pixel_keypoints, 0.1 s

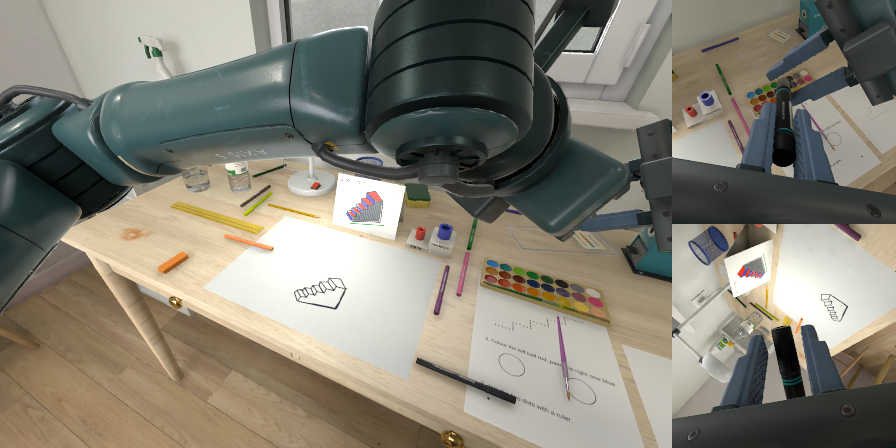R 255 -19 325, -45 15 88, -2 98 -18, 30. L 190 -32 267, 70 14 70, 45 67 -58, 15. Base. Camera 440, 0 -82 -57

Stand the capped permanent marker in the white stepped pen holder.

R887434554726440496731505497 L666386501714459518695438485 B500500500
